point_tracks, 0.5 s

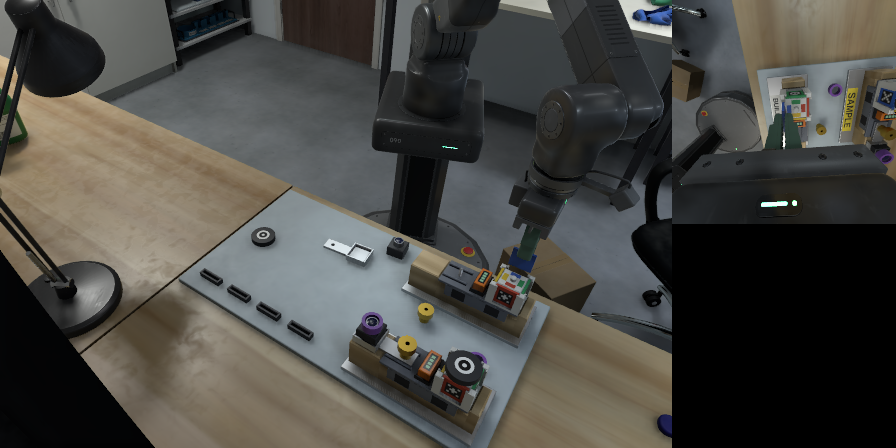R 290 38 741, -1 75 66, -57 54 -62, 3. Base. Camera 1425, 2 -75 -66
0: (550.4, 184.9, 0.662)
1: (528.6, 244.1, 0.748)
2: (523.6, 252.8, 0.734)
base: (0.000, 0.000, 0.000)

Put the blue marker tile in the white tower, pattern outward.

0: (547.9, 188.7, 0.666)
1: (526.8, 246.7, 0.753)
2: (521.3, 256.2, 0.738)
